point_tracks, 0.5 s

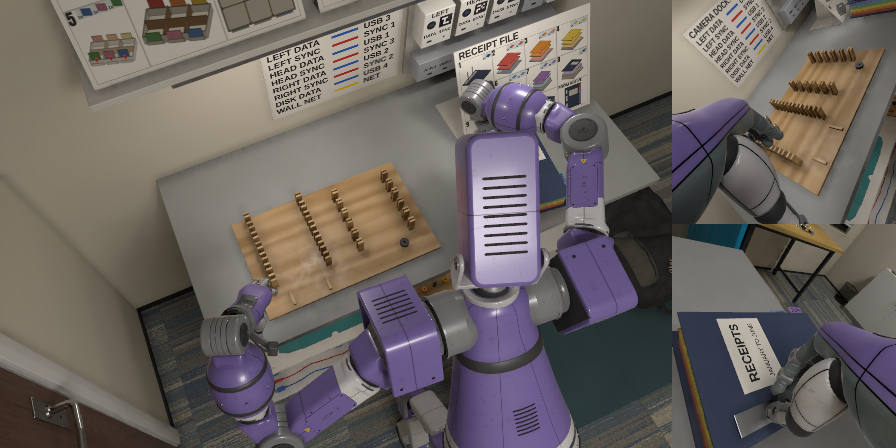R 449 -183 1596, 4 46 89, 84 47 -28, 10, tips 18 35 123, 22 57 124, 4 63 124, -10 42 56. L -149 195 1233, 4 46 89, -20 87 -45, 96, tips 15 12 123, 21 -106 124, 4 -106 125, -13 -107 122. Base. Camera 1432, -4 -46 -89
0: (510.3, 129.0, 1.490)
1: (495.3, 153.1, 1.600)
2: (505.3, 157.9, 1.592)
3: (0.018, 0.035, 0.123)
4: (0.022, 0.057, 0.124)
5: (0.004, 0.063, 0.124)
6: (-0.010, 0.042, 0.056)
10: (254.8, 295.6, 1.127)
11: (256.8, 342.5, 1.207)
12: (270.7, 290.3, 1.259)
13: (0.015, 0.012, 0.123)
14: (0.021, -0.106, 0.124)
15: (0.004, -0.106, 0.125)
16: (-0.013, -0.107, 0.122)
base: (0.000, 0.000, 0.000)

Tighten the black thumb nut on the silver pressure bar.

0: (510.5, 129.5, 1.489)
1: (500.1, 153.2, 1.600)
2: (500.5, 159.3, 1.591)
3: (0.016, 0.063, 0.111)
4: (0.021, 0.046, 0.119)
5: (0.005, 0.047, 0.116)
6: (-0.010, 0.043, 0.056)
10: (254.7, 295.7, 1.127)
11: (256.7, 342.6, 1.207)
12: (270.7, 290.4, 1.259)
